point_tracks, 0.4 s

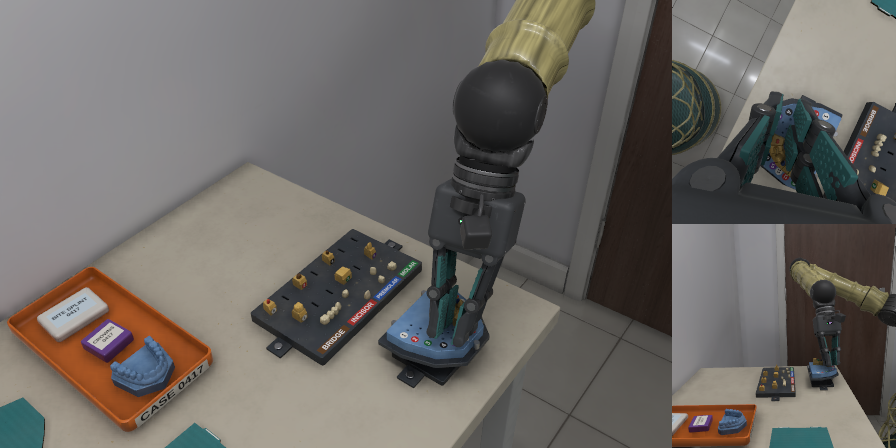R 127 102 737, -13 93 34, -87 -27 42, 15. Base. Camera 635, -6 -77 -63
0: (475.8, 213.1, 0.697)
1: (469.2, 323.3, 0.730)
2: (438.4, 312.5, 0.745)
base: (0.000, 0.000, 0.000)

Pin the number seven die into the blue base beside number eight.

0: (475.6, 213.0, 0.698)
1: (475.7, 325.6, 0.727)
2: (431.9, 310.2, 0.748)
